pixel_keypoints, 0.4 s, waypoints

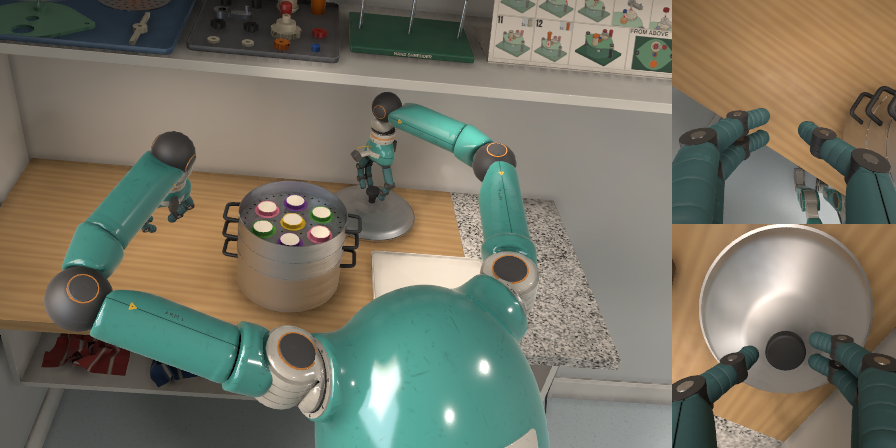R 98 -91 1785, -9 79 61, -56 -54 62, 46, tips 0 -32 146, 12 31 147, -12 31 147. L -342 -9 1362, -29 47 83, 86 -24 44, 26, tips 0 22 146, 12 -21 147, -12 -21 147. Base. Camera 1097, 10 -79 -61

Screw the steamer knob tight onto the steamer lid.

R543386500542453504533440496t500512500i500488500m500488500 L332445500338488501314497499t500500500i500500500m500500500 B500500500
